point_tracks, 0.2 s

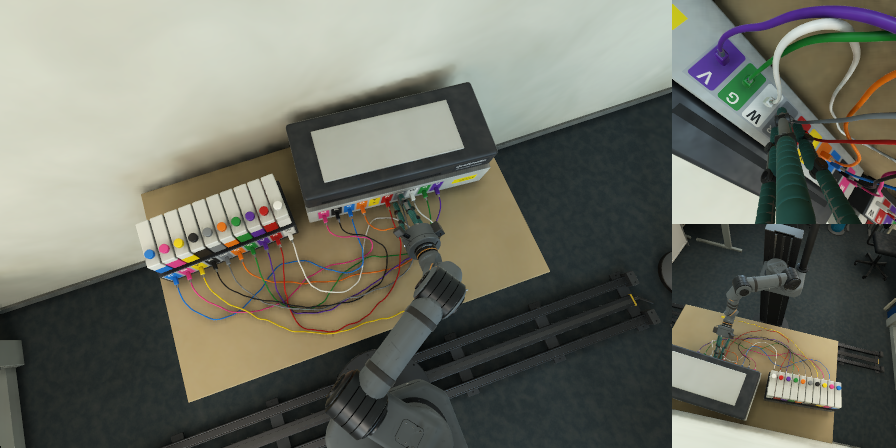R 212 -68 1300, -23 -71 66, 12 65 75, 28. Base. Camera 1303, -1 -27 -96
0: (414.2, 228.7, 1.220)
1: (400.9, 196.5, 1.282)
2: (400.9, 206.8, 1.317)
base: (0.000, 0.000, 0.000)

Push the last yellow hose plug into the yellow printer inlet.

0: (415.4, 232.9, 1.203)
1: (403.5, 199.6, 1.266)
2: (403.1, 210.0, 1.301)
